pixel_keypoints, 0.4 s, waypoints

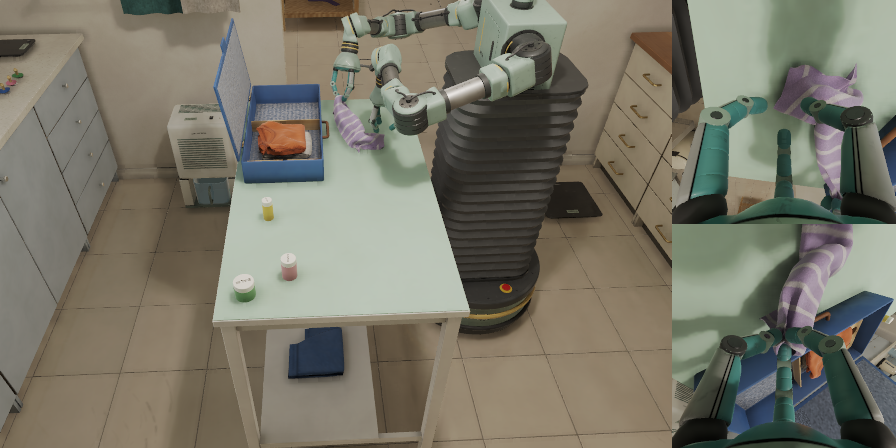R 23 -445 1887, -15 97 19, -57 7 -82, 5, tips 0 -11 146, 10 5 146, -7 4 147. L 157 -333 1813, 1 74 68, -68 50 -54, 44, tips 0 30 146, 26 -15 146, -26 -15 146. Base. Camera 1855, -1 -75 -66

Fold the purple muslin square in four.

R511257500506310498504309502t500507497i489495494m511493494 L546314518537367515550355518t500500500i500500499m500500500
